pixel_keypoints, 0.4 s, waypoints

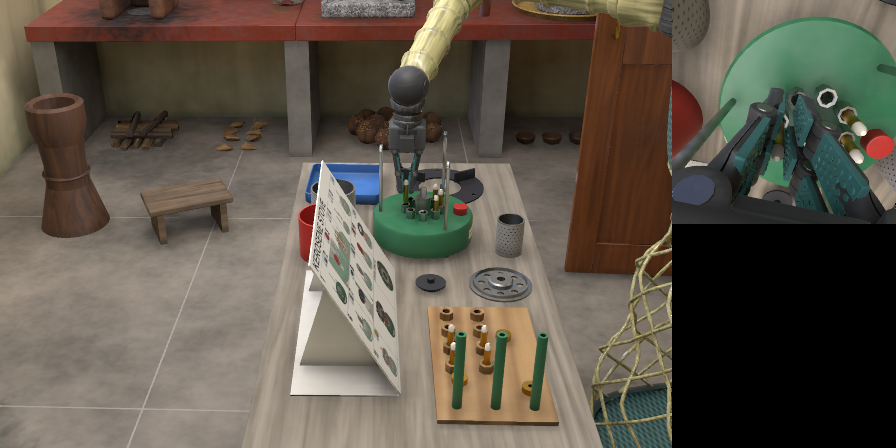R 161 -96 1913, 2 88 47, 100 2 -7, 11. Camera 943, -2 -88 -47

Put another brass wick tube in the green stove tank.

R570370503564442503573443503
